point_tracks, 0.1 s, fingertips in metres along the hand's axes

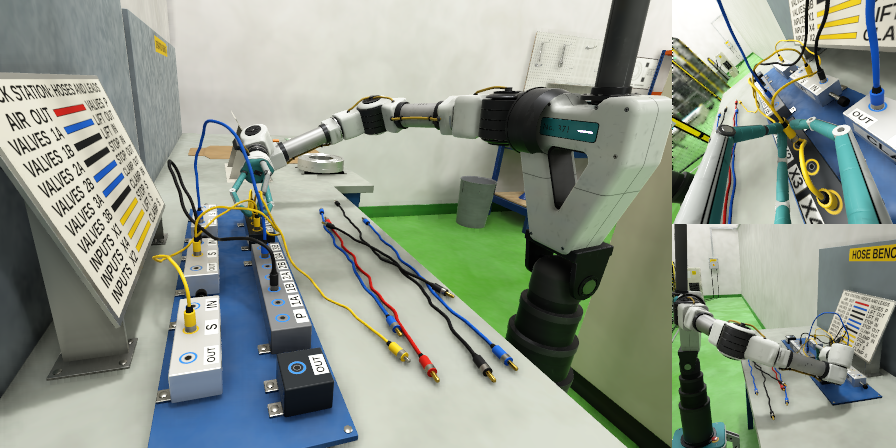R -178 -28 833, 15 71 -69, -54 64 54, 7, tips 0 -7 197, 13 8 200, -6 0 197. Base. Camera 354, 6 -94 -35
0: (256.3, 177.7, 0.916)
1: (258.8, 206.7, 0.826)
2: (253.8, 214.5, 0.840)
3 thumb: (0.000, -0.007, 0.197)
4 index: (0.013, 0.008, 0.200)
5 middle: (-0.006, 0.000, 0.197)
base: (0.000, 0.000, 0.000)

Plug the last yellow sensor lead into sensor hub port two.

0: (256.6, 178.6, 0.918)
1: (258.5, 208.6, 0.829)
2: (254.8, 214.5, 0.840)
3 thumb: (0.000, 0.004, 0.193)
4 index: (-0.007, -0.007, 0.191)
5 middle: (0.008, -0.004, 0.191)
